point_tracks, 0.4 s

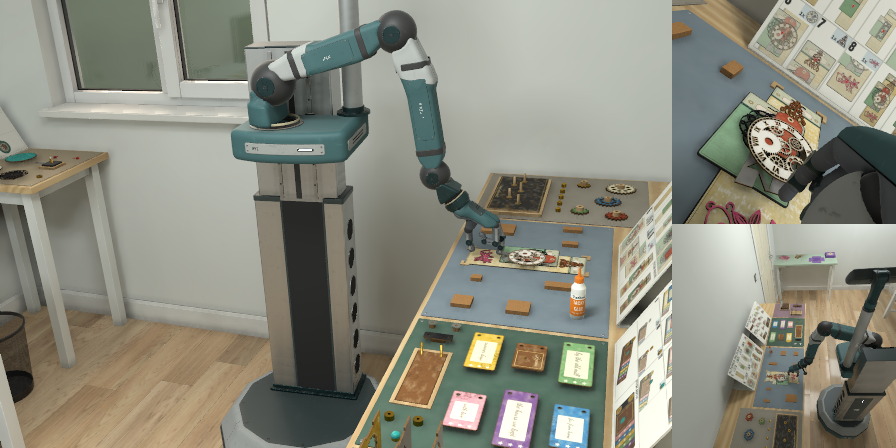R 381 62 1867, 14 87 46, 89 10 -45, 35, tips 15 12 125, 15 81 125, 6 43 74. Base. Camera 807, -6 -93 -37
0: (482.3, 205.7, 1.812)
1: (474.0, 246.2, 1.880)
2: (495.2, 248.6, 1.855)
3: (0.015, 0.012, 0.125)
4: (0.015, 0.081, 0.125)
5: (0.006, 0.043, 0.074)
base: (0.000, 0.000, 0.000)

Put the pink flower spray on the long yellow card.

0: (475.8, 178.9, 1.790)
1: (467.4, 220.8, 1.859)
2: (489.0, 223.0, 1.834)
3: (0.015, 0.011, 0.125)
